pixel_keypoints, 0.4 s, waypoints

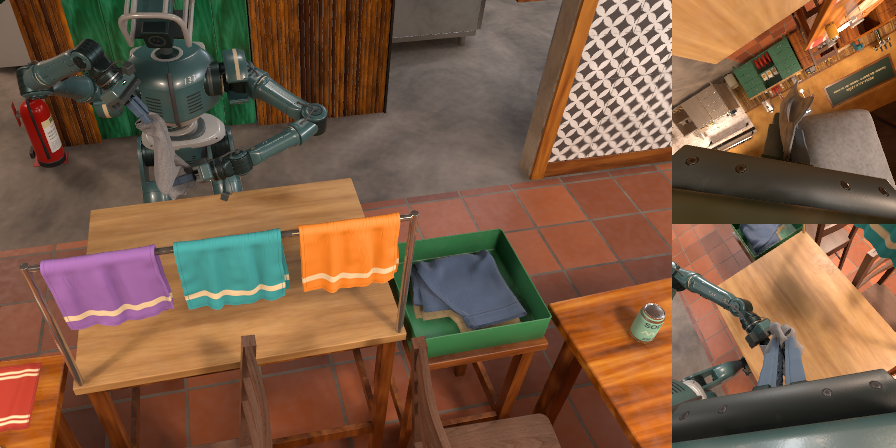R -495 -279 1654, 56 66 49, -16 67 -72, 5. L -486 -124 1890, -96 29 -4, 5 4 -100, 4. Base. Camera 2242, 1 -72 -69

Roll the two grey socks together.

R279300495315348495312353499 L377421501338434501339436496 B500500500
